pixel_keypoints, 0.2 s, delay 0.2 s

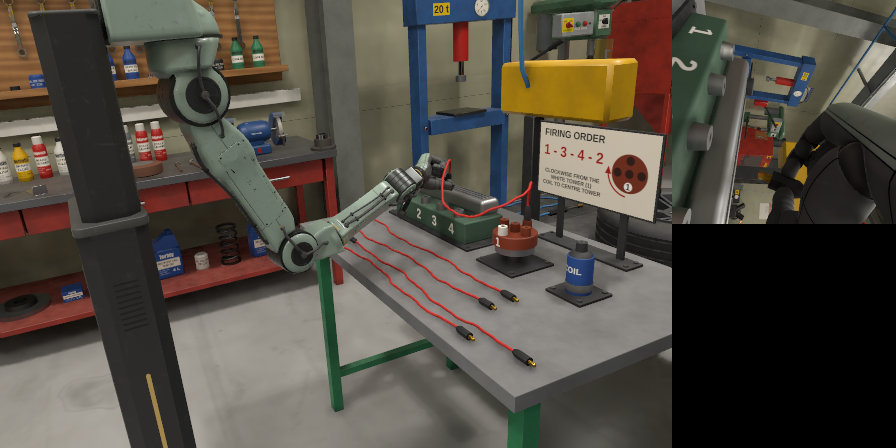R 344 -133 1514, 92 14 37, -21 -63 75, 3, tips 22 40 128, 24 70 130, 8 55 75, -14 53 67. Base. Camera 575, -8 -94 -32

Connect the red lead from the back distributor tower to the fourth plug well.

R586438500624446490623444487t502513495i502489494m500500500r500500500 B500500500
